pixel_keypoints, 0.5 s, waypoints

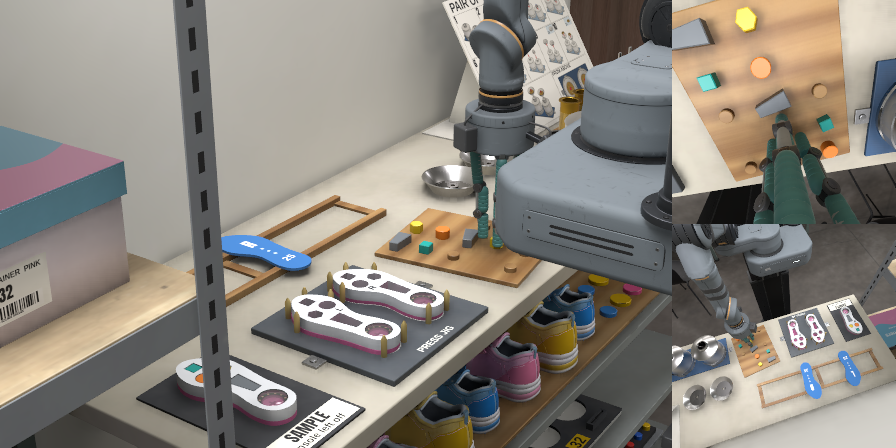R 242 12 1689, 3 92 40, 3 -40 92, 27. Camera 740, -2 -91 -41

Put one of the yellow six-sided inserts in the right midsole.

R660401500659519504657506497
